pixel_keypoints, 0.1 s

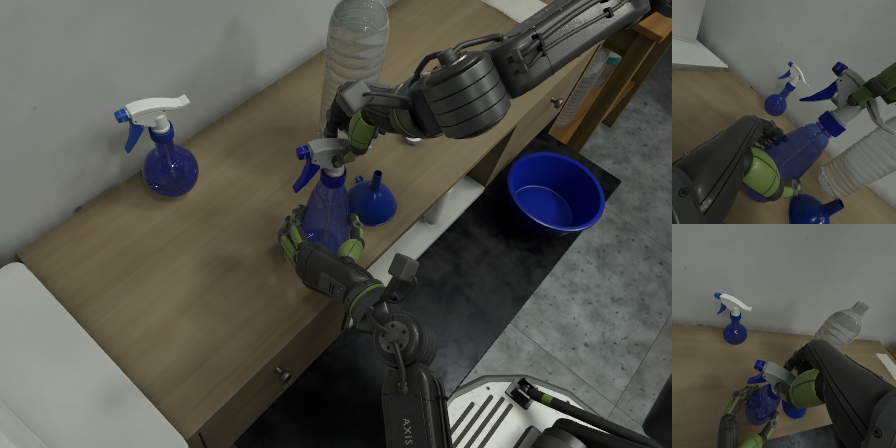R 1 -87 712, -36 59 72, -33 -81 49, 0, tips 15 40 123, 16 66 125, 7 45 63, -10 43 56, -22 42 50. L -13 -8 820, 3 -66 75, 99 10 5, 60, tips 14 -11 124, 21 -85 125, 5 -87 125, -12 -88 121, -27 -85 109. Camera 762, 9 -54 -83

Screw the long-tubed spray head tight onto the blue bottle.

R545296494500404499498386501t504519492i503480493m500500500r500500500l500500500 L485584501512495501466489502t498481497i500508500m500506500r500504500l500500500
